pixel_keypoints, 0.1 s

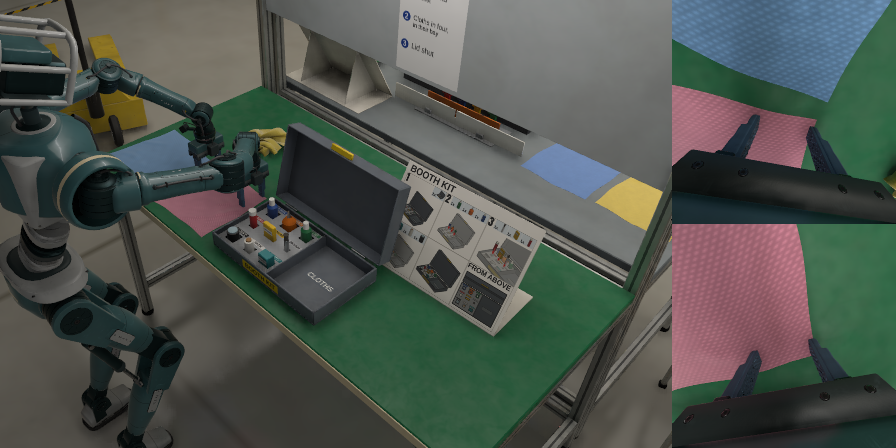R -264 -83 2058, -2 76 65, 73 -43 52, 66. L -420 -182 2172, -2 76 65, 67 -47 57, 66. Base. Camera 2094, 1 -76 -65

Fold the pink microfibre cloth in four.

R413415501405469501426452501 L369373502383410502363426502 B500500500
